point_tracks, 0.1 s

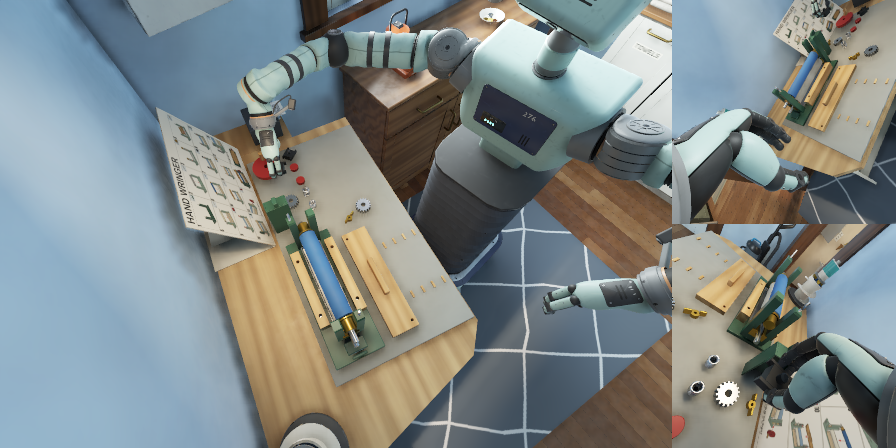R -159 -156 865, 5 46 89, 9 88 -46, 27, tips 13 19 104, 18 59 105, 3 60 105. L 391 135 534, 6 46 89, 100 -6 -3, 41, tips 13 -12 105, 18 -66 106, 3 -65 105. Base. Camera 875, -6 -45 -89
0: (266.5, 135.2, 0.758)
1: (276.9, 159.2, 0.876)
2: (277.1, 173.0, 0.854)
3: (0.013, 0.019, 0.104)
4: (0.018, 0.059, 0.105)
5: (0.003, 0.060, 0.105)
10: (618.0, 282.4, 0.428)
11: (583.7, 301.9, 0.533)
12: (547.3, 303.7, 0.535)
13: (0.013, -0.012, 0.105)
14: (0.018, -0.066, 0.106)
15: (0.003, -0.065, 0.105)
base: (0.000, 0.000, 0.000)

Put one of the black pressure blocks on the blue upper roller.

0: (264.6, 128.3, 0.707)
1: (275.8, 157.0, 0.821)
2: (276.4, 167.0, 0.806)
3: (0.015, 0.047, 0.094)
4: (0.017, 0.040, 0.099)
5: (0.003, 0.049, 0.101)
10: (618.1, 282.3, 0.428)
11: (583.9, 301.8, 0.533)
12: (547.2, 303.6, 0.535)
